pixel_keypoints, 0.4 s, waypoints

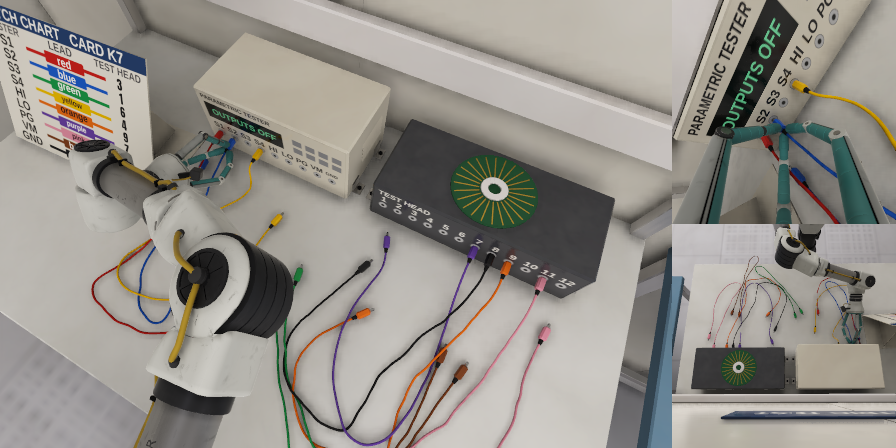R -248 -164 840, 41 -46 79, -23 78 58, 7, tips 0 -11 199, 8 5 199, -7 4 200. Base. Camera 724, 0 -45 -89

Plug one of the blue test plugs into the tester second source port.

R349412491388378495388390490t500505498i494497498m509495497 B500500500
